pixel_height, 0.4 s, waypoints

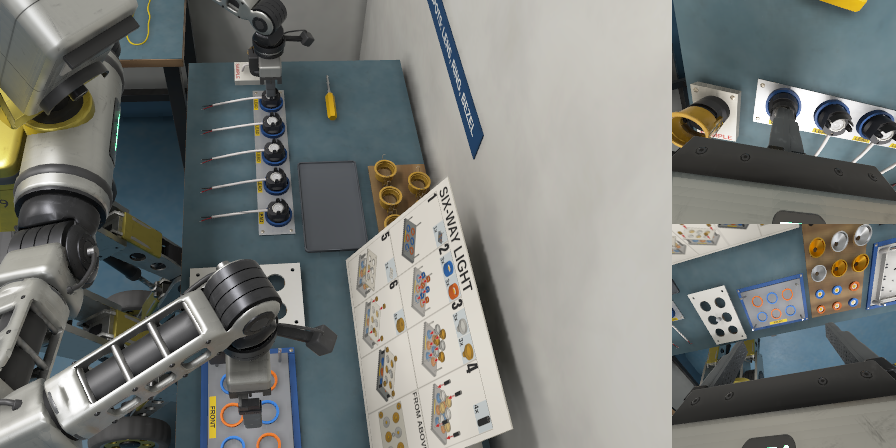R -51 770 286, 0 100 0, 11 0 -99, 110. L -74 1034 1057, 1 100 0, 10 0 -99, 0. Base. Camera 1081, 6 83 56, 100 -7 0

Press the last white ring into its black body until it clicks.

R251372310500500500500 L269095029500500501500 B499500500
